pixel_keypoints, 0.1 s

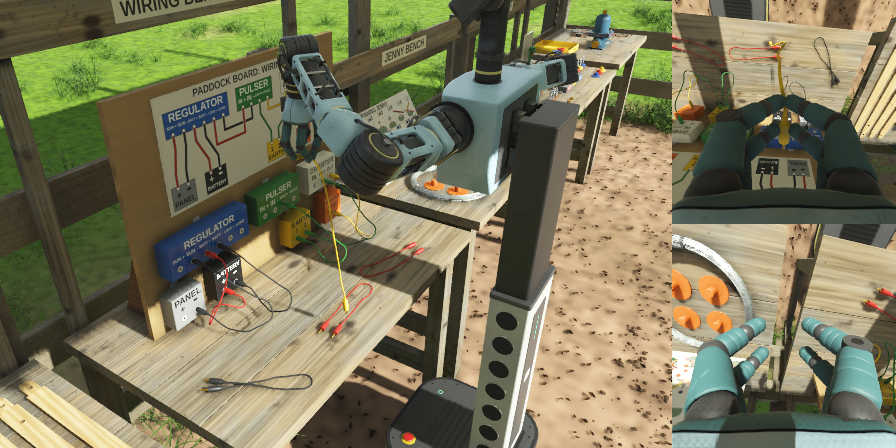R 388 -242 1944, -5 86 51, -41 45 -79, 36, tips 19 -26 131, 19 26 131, -19 26 131, -19 -26 131. L -71 -153 1254, 1 87 50, -50 44 -75, 0, tips 18 8 129, 19 -6 129, -19 -11 131, -19 12 130. Base. Camera 992, -2 -87 -49

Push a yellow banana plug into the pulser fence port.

R617343500614390498610396502t500500500i500500500m500500500r500500500 L464316500t500485492i500523486m500528484r500472484 B500500500
